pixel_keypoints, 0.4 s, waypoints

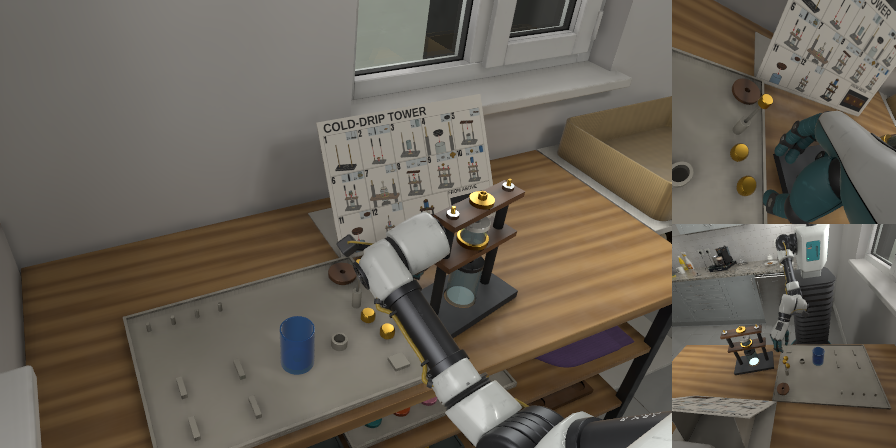R 100 122 1029, -4 81 59, 3 -59 81, 38, tips 15 20 124, 24 74 125, 6 73 125, -10 40 66, -22 39 59. Base. Camera 825, 4 -80 -60

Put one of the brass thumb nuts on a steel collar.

R557583555552674551550636552t500500500i500499500m500499500r500500500l500500500 B500500500
